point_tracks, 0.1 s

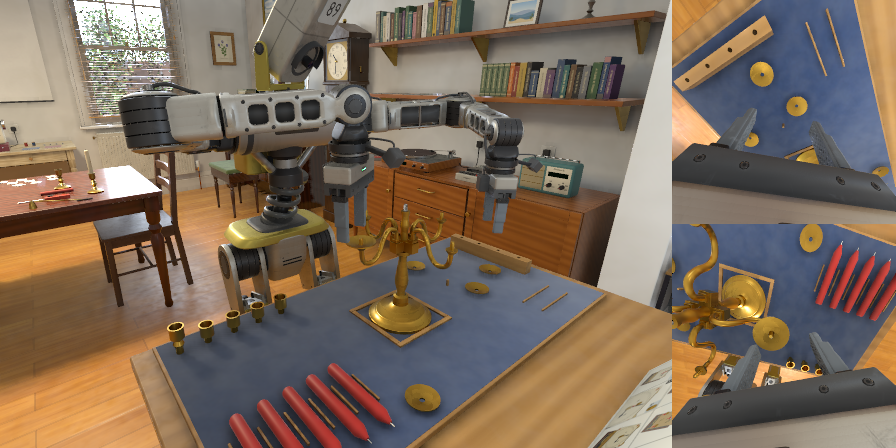R 28 5 685, 4 93 37, -42 35 -84, 69. L 373 -6 919, 1 94 35, -9 35 -93, 74. Base. Camera 1316, -1 -94 -35
0: (349.1, 159.1, 0.640)
1: (360.0, 217.5, 0.722)
2: (340.8, 235.4, 0.647)
10: (498.6, 171.0, 0.877)
11: (497.6, 227.7, 0.876)
12: (486.0, 213.9, 0.963)
base: (0.000, 0.000, 0.000)

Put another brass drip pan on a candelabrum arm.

0: (323.7, 162.9, 0.608)
1: (338.9, 224.7, 0.687)
2: (312.2, 242.8, 0.615)
10: (491.7, 194.7, 0.876)
11: (490.6, 251.5, 0.874)
12: (479.7, 235.6, 0.962)
